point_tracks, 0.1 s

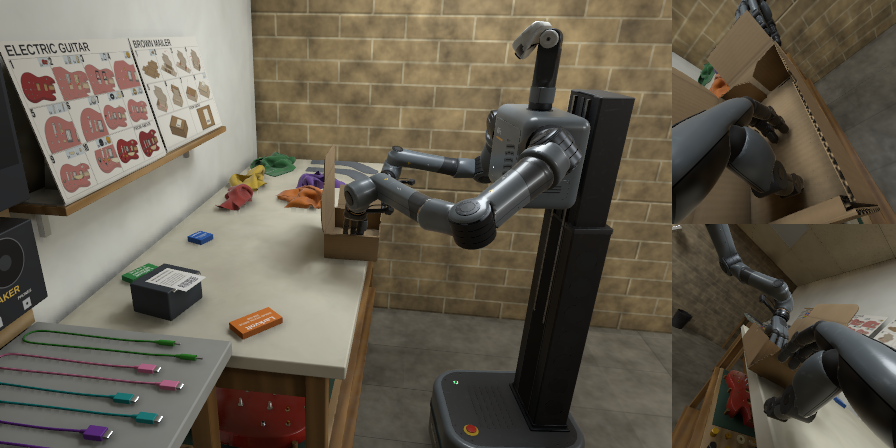R 156 -67 1744, -24 91 -33, -25 -39 -89, 52, tips 17 13 124, 27 81 125, 6 81 124, -16 81 121. L 62 60 1507, -10 93 37, -1 37 -93, 59, tips 16 -12 124, 27 -90 125, 6 -86 124, -17 -92 121. Base. Camera 1465, 2 -93 -37
0: (386.6, 174.0, 1.784)
1: (381.2, 208.2, 1.776)
2: (377.7, 199.5, 1.713)
3: (0.017, 0.013, 0.124)
4: (0.027, 0.081, 0.125)
5: (0.006, 0.081, 0.124)
6: (-0.016, 0.081, 0.121)
10: (360.1, 205.6, 1.464)
11: (355.9, 248.0, 1.471)
12: (355.1, 237.5, 1.544)
13: (0.016, -0.012, 0.124)
14: (0.027, -0.090, 0.125)
15: (0.006, -0.086, 0.124)
16: (-0.017, -0.092, 0.121)
base: (0.000, 0.000, 0.000)

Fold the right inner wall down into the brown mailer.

0: (378.8, 172.5, 1.797)
1: (373.8, 206.7, 1.795)
2: (369.9, 199.0, 1.730)
3: (0.017, 0.012, 0.124)
10: (360.1, 209.8, 1.467)
11: (356.1, 252.3, 1.471)
12: (355.5, 241.7, 1.547)
13: (0.017, -0.009, 0.124)
14: (0.027, -0.087, 0.125)
15: (0.006, -0.088, 0.124)
